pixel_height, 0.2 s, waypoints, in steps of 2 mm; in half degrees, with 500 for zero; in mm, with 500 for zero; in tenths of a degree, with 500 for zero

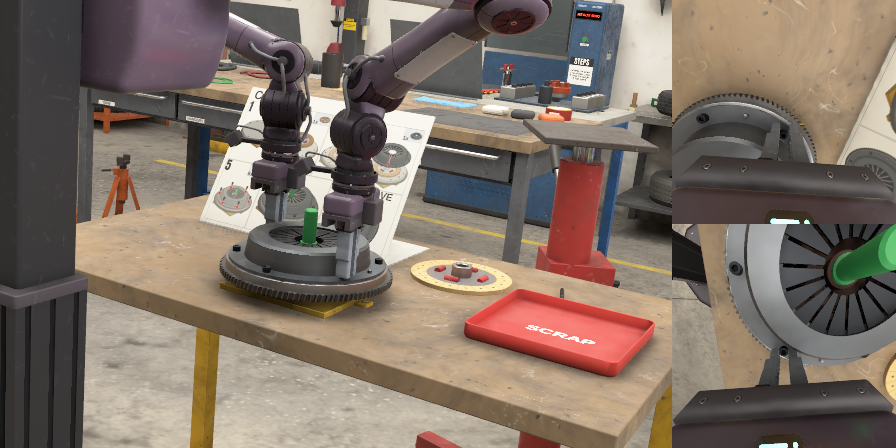R 53 424 1413, 0 100 0, 41 0 91, 12. L -69 424 1621, -1 100 0, 41 0 91, 12. Base. Camera 1296, 2 24 97, 100 -9 0

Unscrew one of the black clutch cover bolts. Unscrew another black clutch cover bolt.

R346267436500488500515 L274226436500487499515 B500500500
